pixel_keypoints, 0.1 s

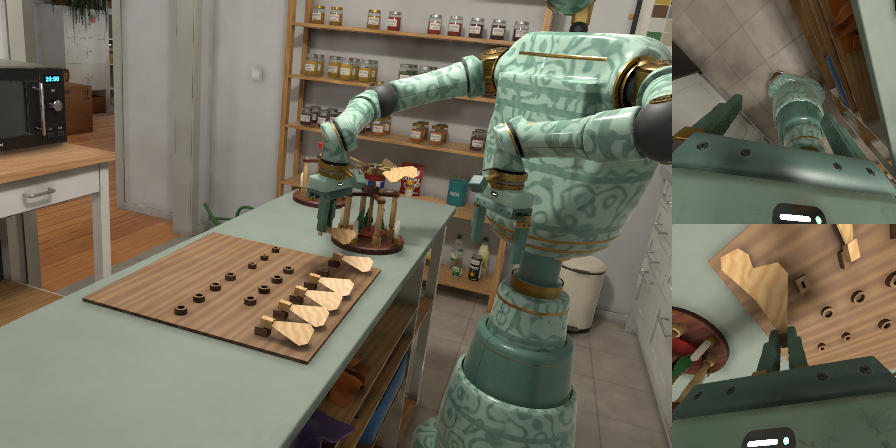R -26 3 1281, -15 93 34, -59 19 -78, 11. L 311 44 1095, -9 95 31, -39 -32 87, 110. Base. Camera 504, 10 -95 -30

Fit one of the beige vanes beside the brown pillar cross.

R492405522489478518480480525 L668443500 B500500500
